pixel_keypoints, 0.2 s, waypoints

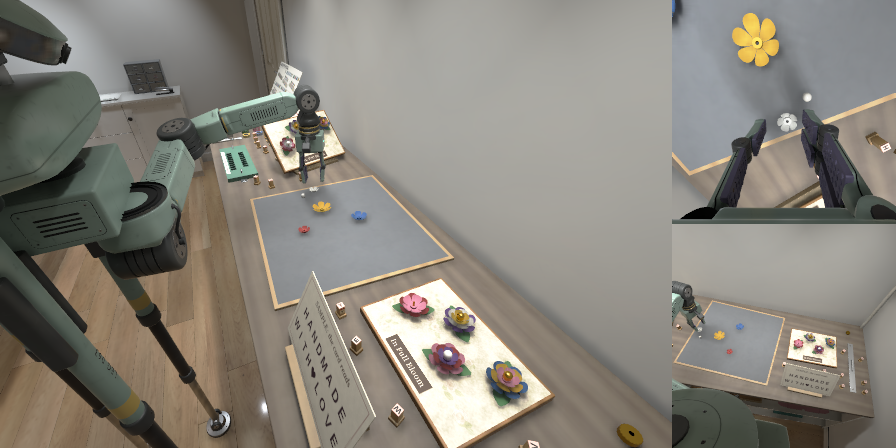R -75 -161 1036, 4 81 58, -100 -2 9, 45. Base. Camera 1406, -4 -81 -58

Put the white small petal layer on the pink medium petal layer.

R472380518485430518466430518 B500500500
